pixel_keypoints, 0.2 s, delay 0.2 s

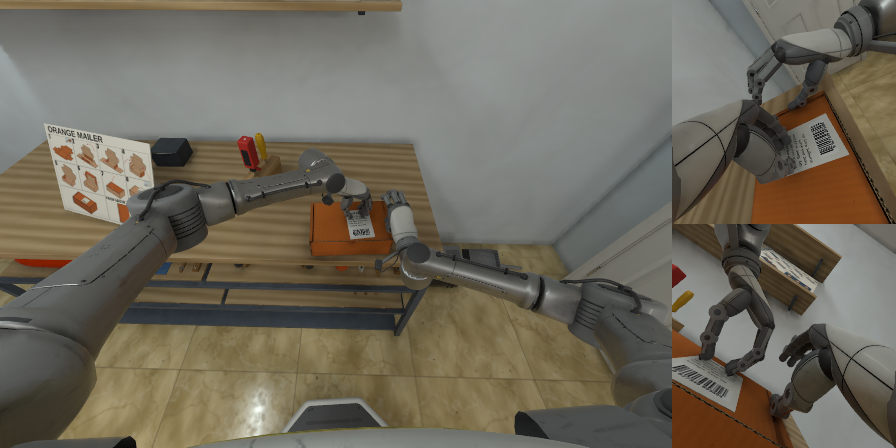R 156 -45 806, -10 -30 95, -7 -95 -31, 55, tips 13 17 133, 25 88 135, 6 89 135, -11 89 131. L 62 -30 828, 2 64 77, -96 24 -17, 21, tips 16 -34 133, 25 -73 135, 7 -71 135, -11 -74 131. Base. Head -3 50. Camera 1506, 0 -64 -77

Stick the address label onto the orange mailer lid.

R562497508549500510549459504t498485498i500500500r500500500 L520441512510487509525481511t499505501i500500500m500499501r500500500 B500500500 E499500
